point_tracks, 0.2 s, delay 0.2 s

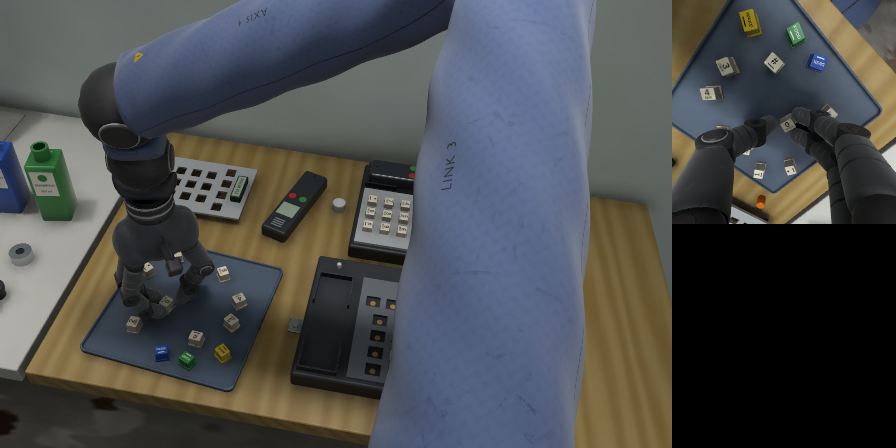R -245 106 964, -5 70 71, -90 27 -34, 17, tips 0 -21 177, 15 19 178, -15 19 178. Base. Camera 806, 6 -70 -71
0: (156.7, 239.2, 0.878)
1: (180.5, 291.2, 0.970)
2: (155.6, 299.0, 0.957)
3: (0.000, -0.021, 0.177)
4: (0.015, 0.019, 0.178)
5: (-0.015, 0.019, 0.178)
base: (0.000, 0.000, 0.000)

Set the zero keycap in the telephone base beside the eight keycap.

0: (157.3, 240.9, 0.880)
1: (175.3, 294.2, 0.969)
2: (161.9, 298.4, 0.962)
3: (0.000, -0.011, 0.177)
4: (0.015, 0.010, 0.179)
5: (-0.015, 0.011, 0.179)
